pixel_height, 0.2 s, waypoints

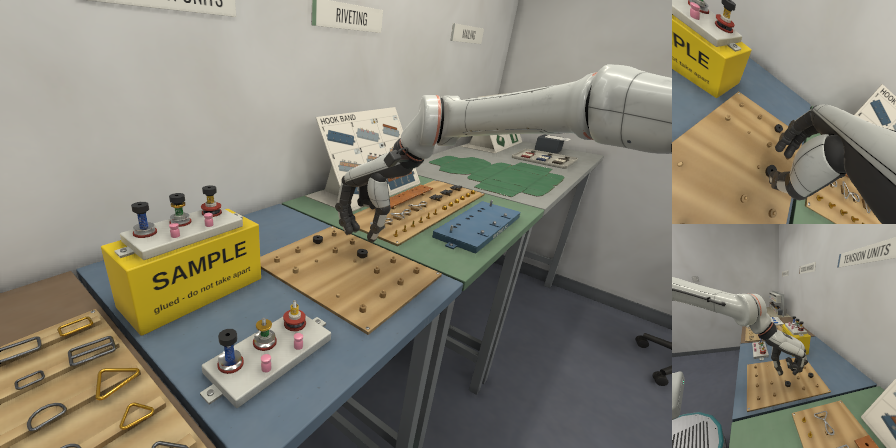R 76 364 759, 0 100 -1, -74 0 68, 36, tips 21 38 177, 34 95 178, 9 95 178, -14 57 94, -30 55 84. Camera 441, 2 42 91, 100 -5 0

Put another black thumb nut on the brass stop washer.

R364232062501499499500t500500500i500499500m500500500r500500500l500500500
